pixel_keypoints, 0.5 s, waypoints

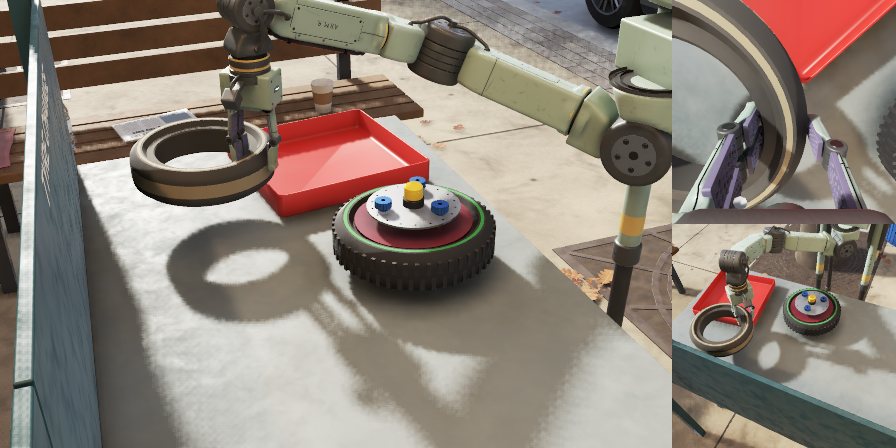R -130 -109 1301, 1 87 50, 95 15 -29, 44. Camera 1547, -4 -87 -49

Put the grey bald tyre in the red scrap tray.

R508248586493343581523349584
